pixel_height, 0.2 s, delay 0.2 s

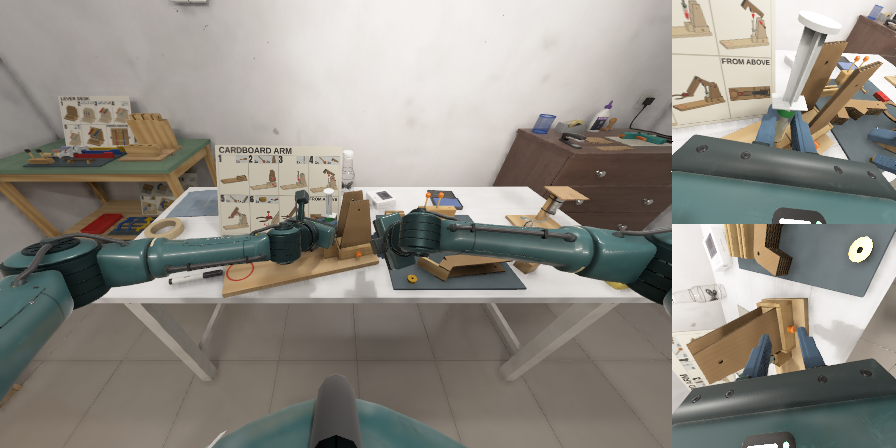R 109 391 413, -13 74 66, 29 66 -69, 37. L -20 379 487, 38 40 83, 91 1 -42, 20. Base. Head 0 38. Camera 515, 0 62 79, 100 0 0

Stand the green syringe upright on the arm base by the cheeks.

R378244124 L328225126500500500481 B500500500
